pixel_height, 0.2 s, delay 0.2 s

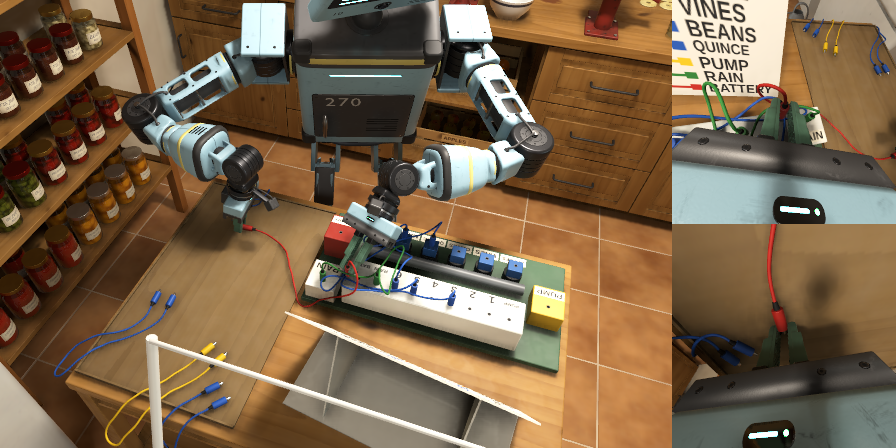R -234 1003 928, -16 99 4, -26 0 -96, 12. L 35 885 704, -48 64 -60, -78 0 62, 12. Base. Camera 1023, 1 73 68, 100 -1 0

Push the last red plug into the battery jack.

R239224018500500500488 L360266141500500500488 B500500500
